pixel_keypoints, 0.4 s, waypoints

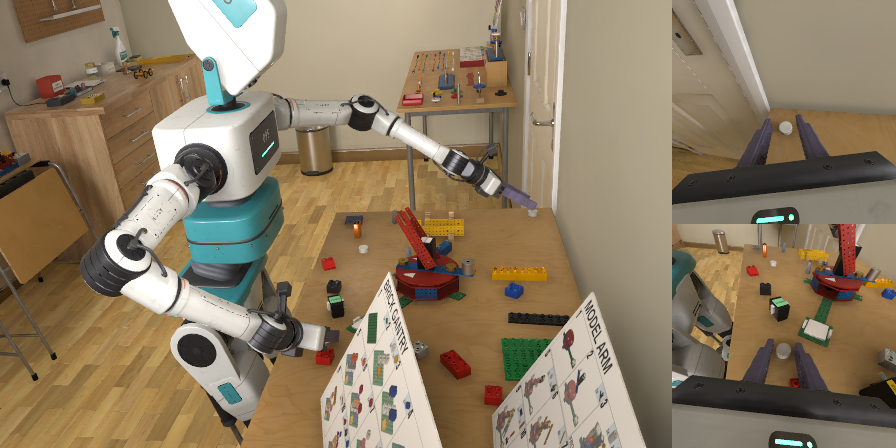R -25 241 1361, 40 17 90, 90 10 -42, 39. L 559 -66 1808, 87 41 27, 9 42 -91, 44. Base. Camera 1607, -10 -90 -42

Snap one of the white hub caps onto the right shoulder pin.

R463661500478660498498664502 L657439500 B500500500
